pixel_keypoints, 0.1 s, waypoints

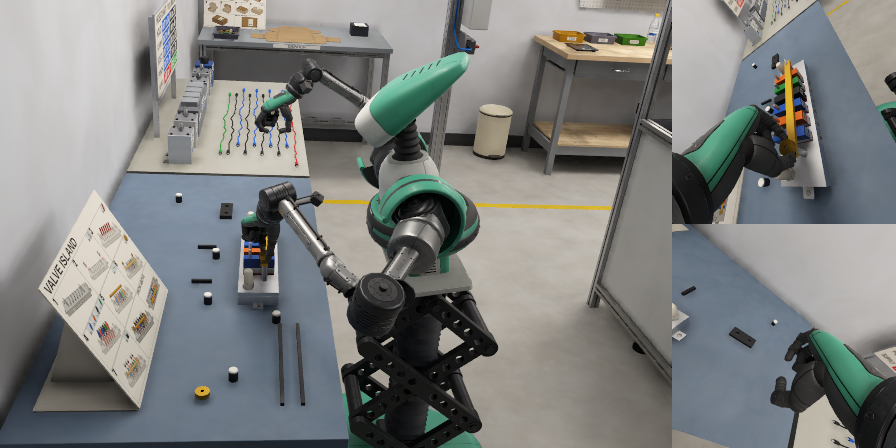R -188 -270 2068, -7 90 42, -99 -2 -11, 16, tips 17 25 106, 17 68 108, 7 44 74, -10 40 66, -21 39 59. L -168 69 1635, -7 89 44, 41 43 -80, 12, tips 16 -29 124, 16 -66 125, 7 -45 70, -10 -42 62, -21 -41 56. Base. Camera 897, 7 -90 -44

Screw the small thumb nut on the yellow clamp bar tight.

R439307500444366500429365500t500500500m500500500r500500499l500500500 L431474500430544502428539497t496481495i505518494m500500500l501500499 B500500500
